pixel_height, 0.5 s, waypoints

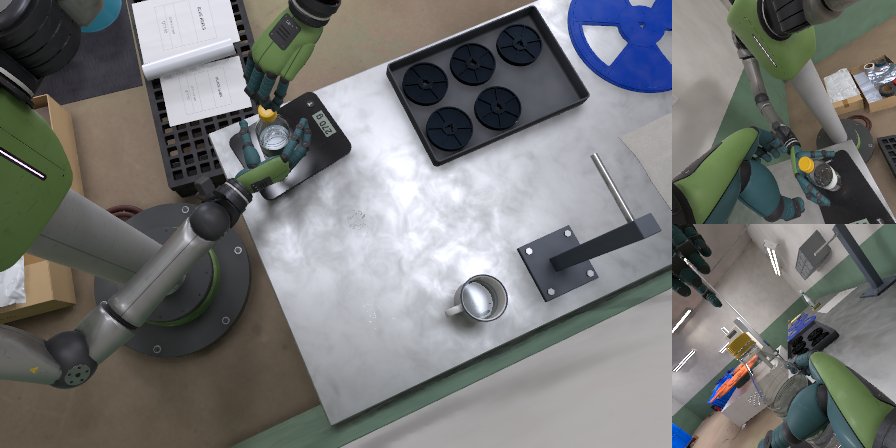R -122 943 427, 5 12 99, 100 -9 -4, 96, tips 15 -12 123, 21 106 124, 4 106 125, -12 107 122, -28 105 102. L -90 752 425, 0 100 0, 76 0 65, 66, tips 15 -6 124, 21 -87 126, 4 -87 125, -13 -88 122, -28 -88 110. Camera 1071, 0 97 24, 100 0 0

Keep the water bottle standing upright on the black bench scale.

R268163149t500500500i500500500m500500500r500500500l500500500 L282072325500496500501t500501500i500500500m500500500r500500500l500498500
